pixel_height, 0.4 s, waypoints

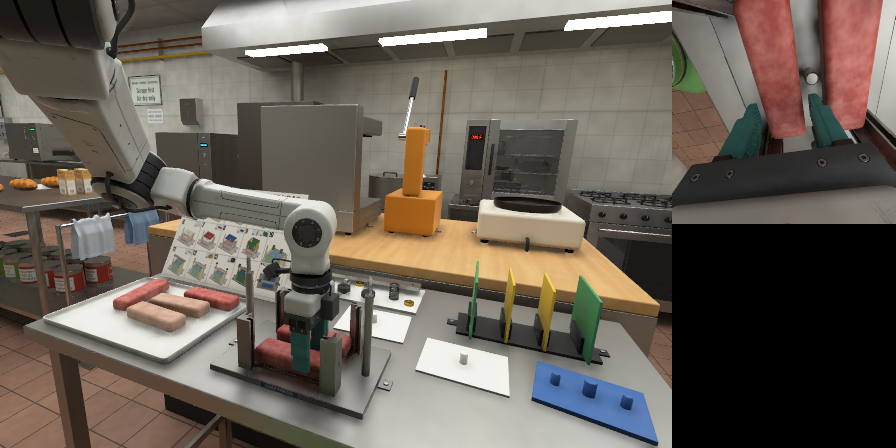R -35 351 533, 1 100 0, 39 0 92, 56. Base. Camera 400, 1 22 98, 100 -3 0

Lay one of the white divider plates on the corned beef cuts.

R319311117500521500472 B500500500
